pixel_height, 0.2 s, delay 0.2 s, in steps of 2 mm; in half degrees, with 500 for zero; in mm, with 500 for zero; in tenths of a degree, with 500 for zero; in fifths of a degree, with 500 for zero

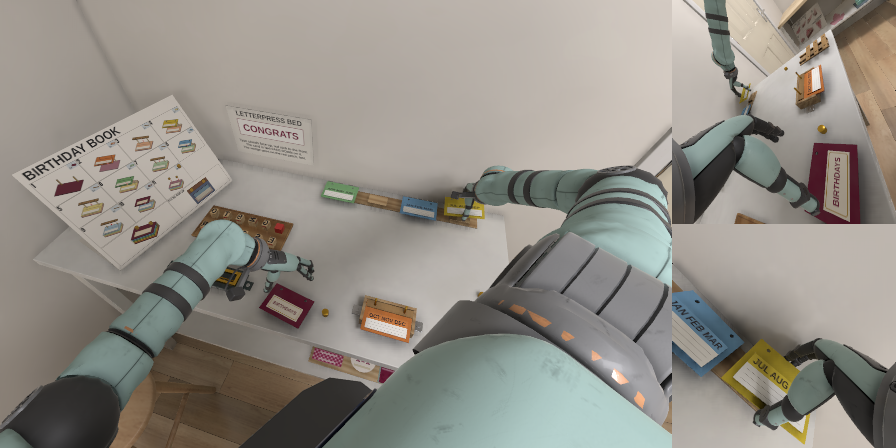R 388 641 609, 0 100 0, 27 0 96, 70, tips 13 -1 104, 18 83 105, 4 81 105. L -97 595 332, 0 100 0, -94 0 -35, 81, tips 13 10 103, 18 -89 104, 3 -90 105. Base. Head -40 49. Camera 1499, 1 76 64, 100 -1 0

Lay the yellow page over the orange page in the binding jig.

R465204438500500504485t500505501i500497501m500499500 L288281452 B500500500 E500500
